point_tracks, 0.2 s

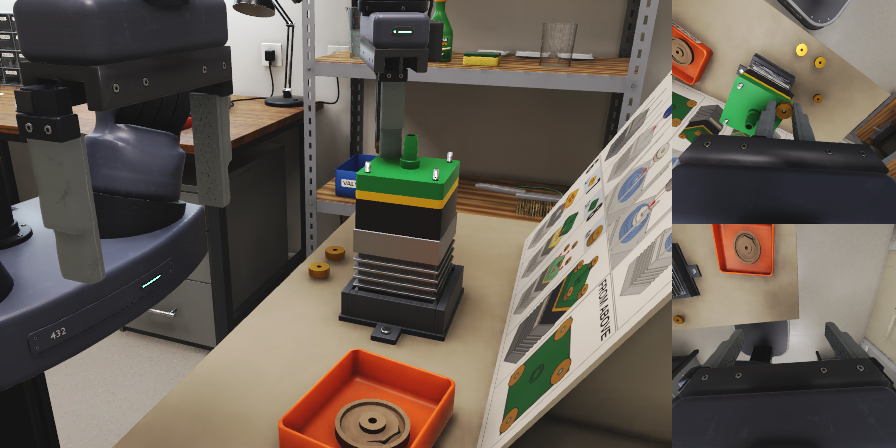R -105 -4 347, -1 93 37, -37 34 -86, 110. L 51 -81 584, 0 93 37, -7 -37 93, 21. Camera 301, 0 -93 -37
0: (131.0, -3.0, 0.302)
1: (216.2, 184.4, 0.403)
2: (72.7, 259.9, 0.291)
10: (391.6, 11.4, 0.540)
11: (383.9, 135.7, 0.603)
12: (390.2, 145.6, 0.565)

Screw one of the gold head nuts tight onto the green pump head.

0: (130.5, -3.1, 0.302)
1: (215.9, 184.5, 0.403)
2: (72.2, 259.9, 0.291)
10: (390.8, 10.8, 0.540)
11: (387.1, 134.1, 0.607)
12: (385.1, 146.3, 0.560)
